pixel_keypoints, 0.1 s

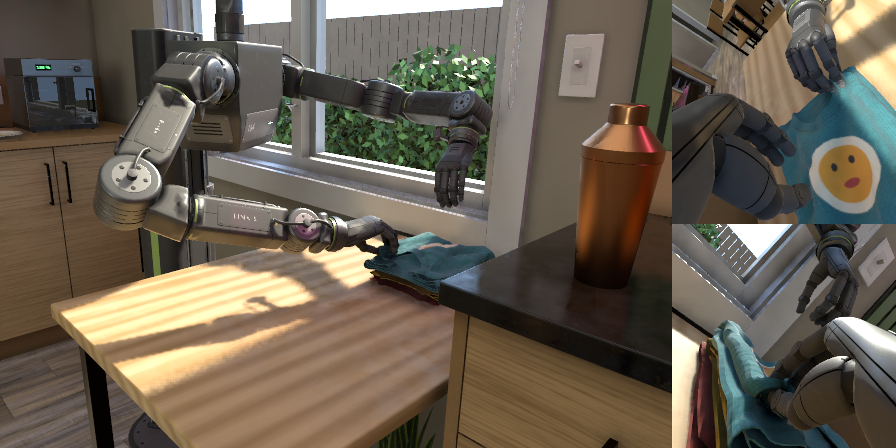R 96 53 1063, 59 64 49, 68 -72 13, 1, tips 12 37 102, 19 50 105, 3 50 105, -11 50 103, -23 49 92. L 232 -49 1092, 7 98 19, 59 -19 78, 25, tips 13 -21 104, 18 -58 105, 3 -58 105, -11 -59 102, -23 -60 92. Base. Camera 421, 2 -96 -28

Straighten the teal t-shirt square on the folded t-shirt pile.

R512478499540549498554525501t500484503i498505500m500506500r500505500l500506500 L609376500617461502605466498t500500500i500500501m500500500r500500500l500500500 B500500500
